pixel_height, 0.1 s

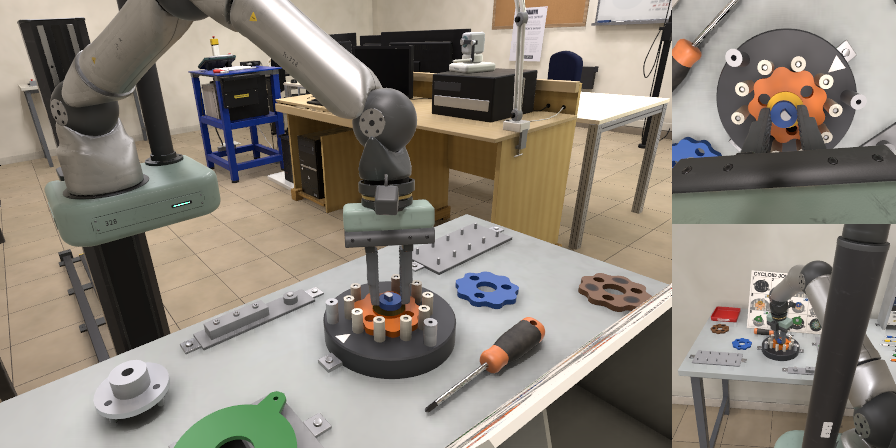R 52 329 508, 0 99 -17, -100 0 1, 28. Base. Camera 389, -2 40 92, 100 6 0

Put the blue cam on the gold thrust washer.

R389294058500500500472 B500500500
